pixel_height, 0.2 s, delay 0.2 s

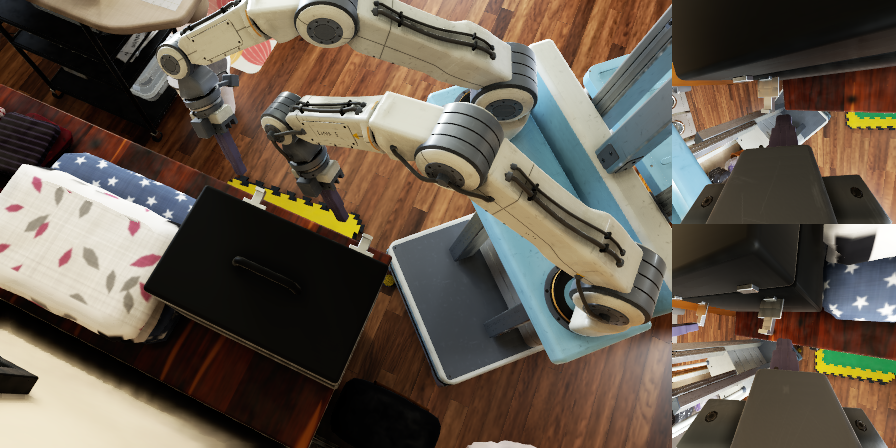R -194 914 459, 30 82 -48, -78 50 36, 0. L 13 898 350, 37 87 -34, -79 48 37, 0. Camera 1104, 0 94 35, 100 0 0

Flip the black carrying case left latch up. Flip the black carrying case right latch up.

R238167191 L342216196500499497501
